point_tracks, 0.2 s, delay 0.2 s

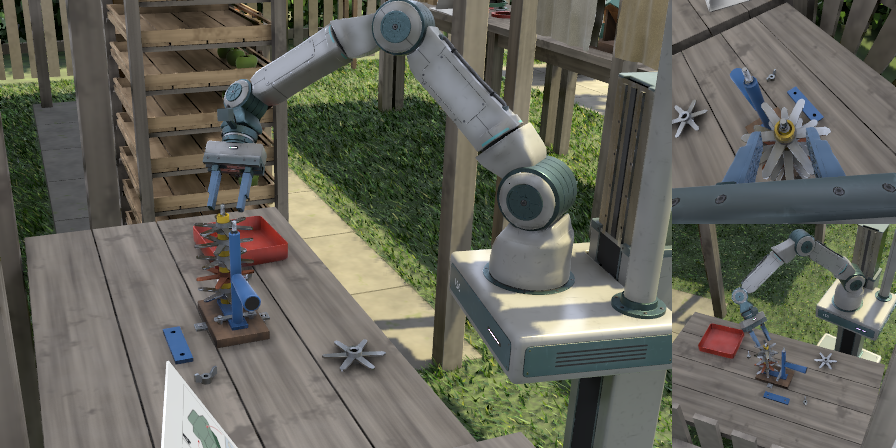R -206 -38 1595, -13 92 -37, -98 -7 16, 46. Camera 791, 1 -93 -38
0: (236.4, 146.4, 1.640)
1: (242.3, 204.0, 1.590)
2: (208.7, 201.6, 1.600)

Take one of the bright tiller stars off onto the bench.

0: (234.0, 158.3, 1.629)
1: (239.8, 216.7, 1.579)
2: (206.0, 214.1, 1.590)
